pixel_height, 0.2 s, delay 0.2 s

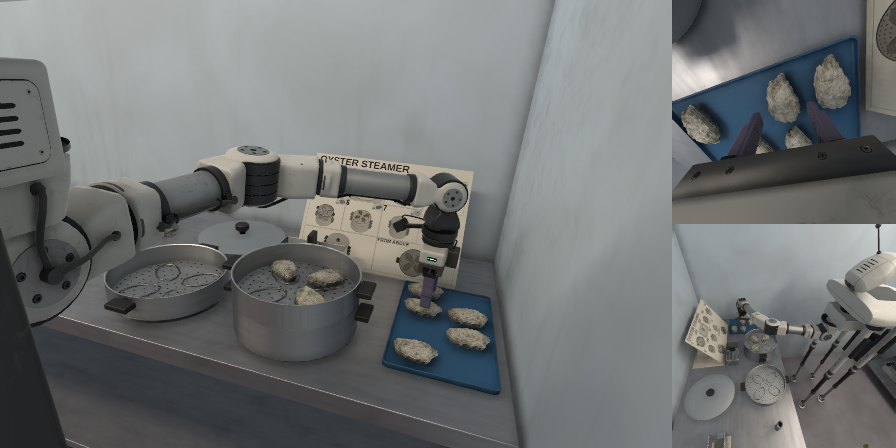R 222 427 714, 0 100 1, 38 -1 92, 62. Base. Camera 483, 2 37 93, 100 -6 0

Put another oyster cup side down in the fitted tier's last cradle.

R426305025500500500460 B500500500
